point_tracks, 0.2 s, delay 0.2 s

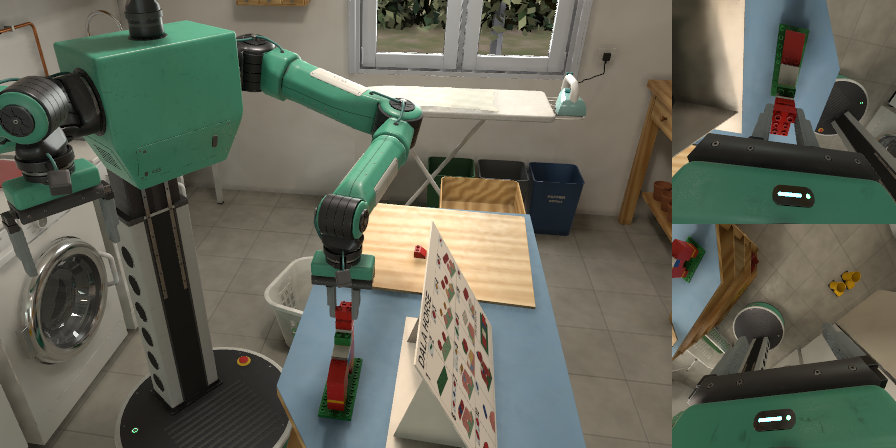R -379 37 798, 2 86 51, -71 37 -60, 110. L 16 166 1059, 2 86 51, -98 -7 17, 31. Base. Camera 840, -2 -86 -50
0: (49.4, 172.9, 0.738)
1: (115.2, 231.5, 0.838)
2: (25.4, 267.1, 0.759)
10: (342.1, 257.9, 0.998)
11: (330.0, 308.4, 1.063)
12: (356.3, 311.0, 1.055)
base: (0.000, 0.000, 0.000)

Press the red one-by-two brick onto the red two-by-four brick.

0: (49.4, 172.8, 0.738)
1: (115.2, 231.4, 0.838)
2: (25.4, 267.1, 0.759)
10: (342.2, 260.3, 1.000)
11: (338.0, 311.1, 1.063)
12: (348.3, 312.2, 1.060)
